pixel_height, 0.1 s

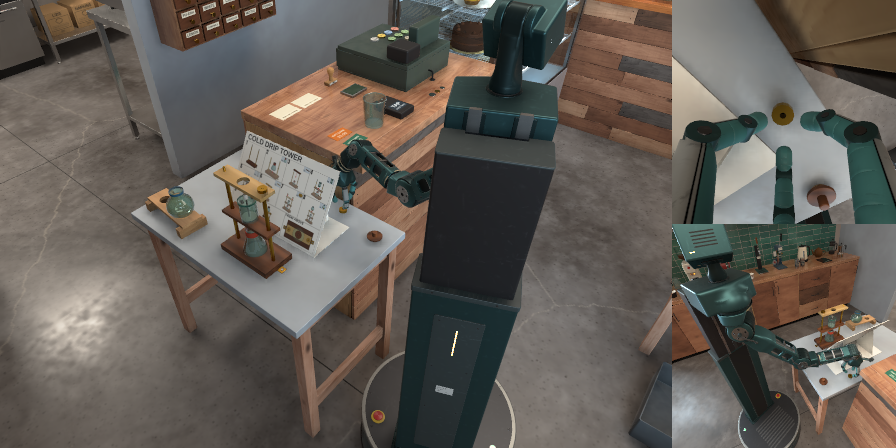R -6 1123 1400, 3 100 5, 96 -1 -29, 39, tips 0 -28 152, 24 14 152, -24 14 153. Base. Camera 1181, -2 66 75, 100 3 0

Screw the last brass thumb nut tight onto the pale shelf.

R342200051501500501501t500500500i500500500m500500500 B500500500
